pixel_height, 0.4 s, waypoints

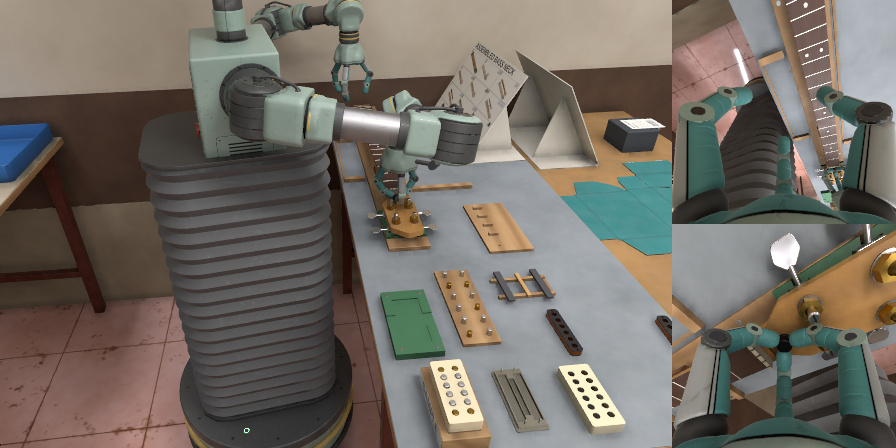R 143 667 1140, 0 100 0, -82 0 -57, 14, tips 0 -15 133, 13 7 133, -13 8 132. L 32 522 1559, 1 100 0, 96 -1 27, 81, tips 0 49 147, 42 -24 146, -42 -25 147. Base. Camera 709, -1 55 84, 100 2 0

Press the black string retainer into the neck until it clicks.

R396196046500500500486t500502499i497498498m502499499 L349090188500500500501t500500500i500500500m500500500 B500500500
